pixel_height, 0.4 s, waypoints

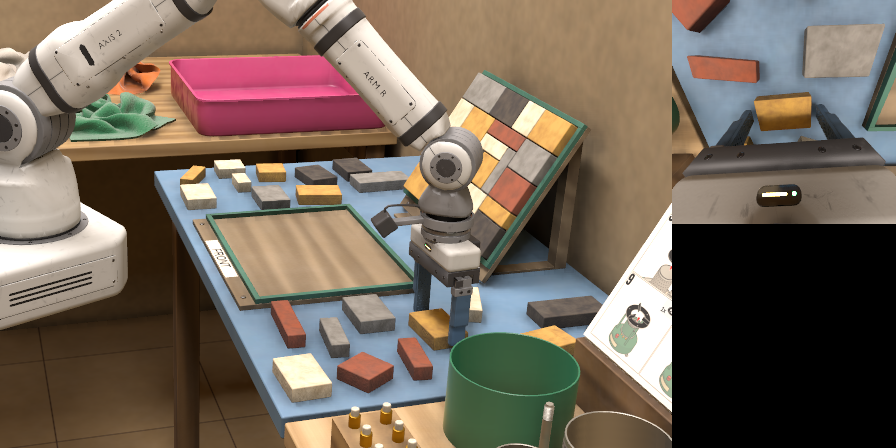R 168 636 1276, 1 100 0, -38 1 93, 91. Camera 661, 2 37 93, 100 -5 0

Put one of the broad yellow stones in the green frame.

R437320022500500500477
